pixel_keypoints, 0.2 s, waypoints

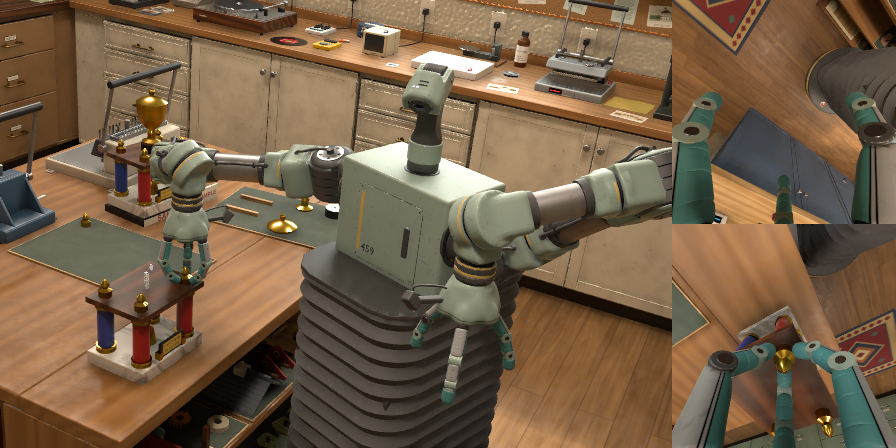R -302 102 1769, -9 91 42, 5 42 -91, 23, tips 0 -19 147, 17 10 147, -16 10 147. L 182 210 1315, -9 91 42, -68 -36 64, 142, tips 0 82 147, 71 -41 147, -71 -41 147. Base. Camera 1019, 9 -91 -41

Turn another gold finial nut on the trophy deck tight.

R351491499344564498356580501t500496499i503502499m497502499 L632604500
